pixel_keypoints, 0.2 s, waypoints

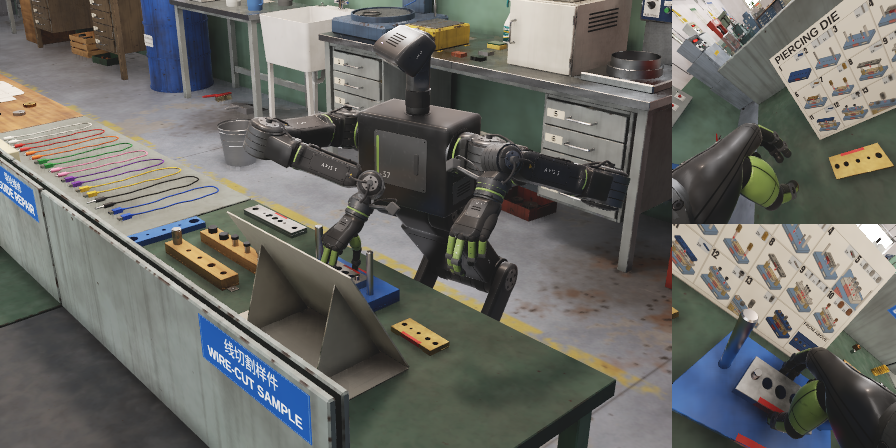R 19 118 1925, 4 92 39, -79 27 -55, 50, tips 14 14 125, 24 78 125, 6 78 125, -10 43 56, -22 42 51. L 259 82 1600, 3 91 41, 63 -34 70, 33, tips 15 -23 124, 23 -70 126, 6 -70 125, -10 -40 66, -21 -39 59. Base. Camera 939, -3 -91 -41

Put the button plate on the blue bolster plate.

R505503500519563501495577500t500498500i500502500m500502500r500499500l501500501 L629477500632552499621565501t500500500i501500499m500500500r500500500l500500499 B501500500
